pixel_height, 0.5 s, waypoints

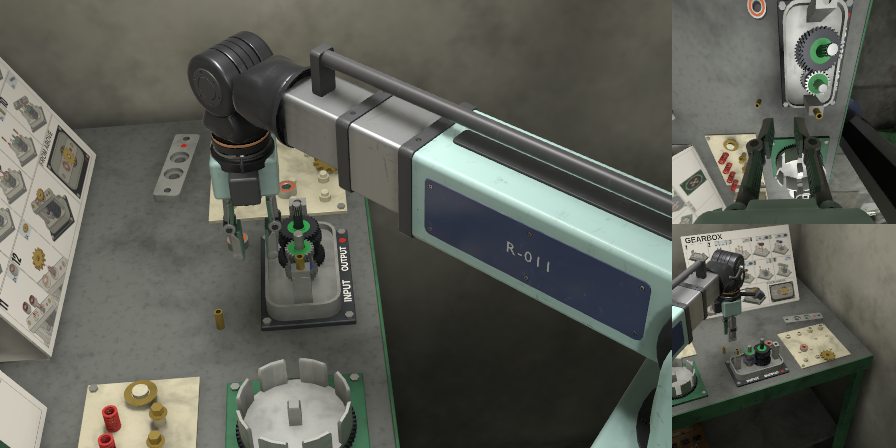R -137 811 982, 0 100 0, 100 0 5, 26. Base. Camera 934, -3 62 78, 100 5 0

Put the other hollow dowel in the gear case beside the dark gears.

R215294054500500500500 B500500500
